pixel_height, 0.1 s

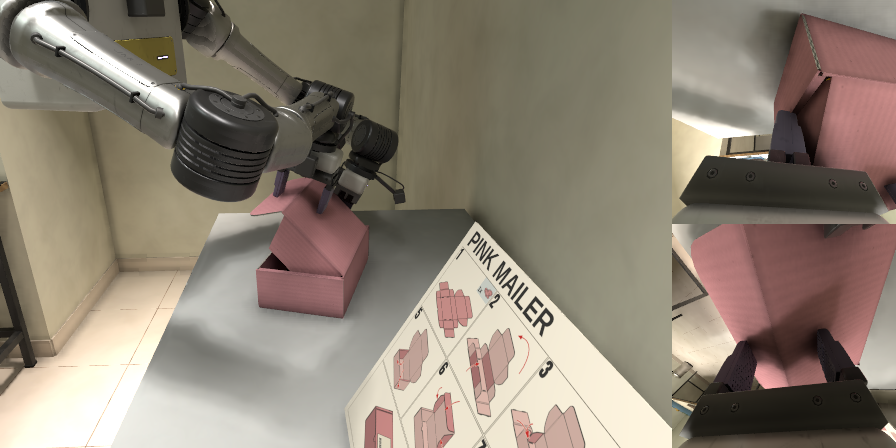R -65 307 870, -29 95 7, 93 30 -22, 75. L 2 390 985, -44 90 -7, -17 -15 -97, 0. Base. Camera 483, 0 38 92, 100 0 0

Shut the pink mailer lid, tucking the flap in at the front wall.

R300200167495500480488 L334217085501500501500 B500500500
